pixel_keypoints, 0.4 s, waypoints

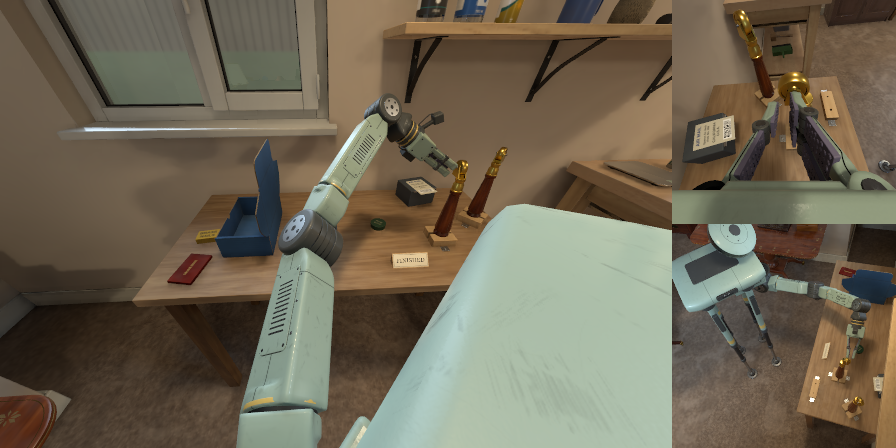R 315 -167 643, 82 41 39, 2 66 -75, 14. Base. Camera 1271, 0 -80 -61

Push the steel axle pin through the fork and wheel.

R575365478599394503609411455 B500500500
